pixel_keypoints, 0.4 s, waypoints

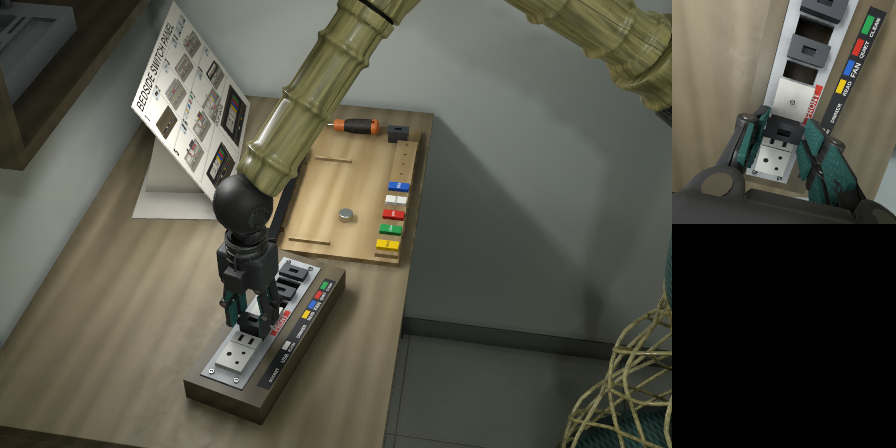R -135 146 1354, -1 76 65, 92 26 -30, 46. Base. Camera 1868, 0 -76 -65

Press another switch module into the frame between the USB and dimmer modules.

R413556503401629502432644504 B500500500
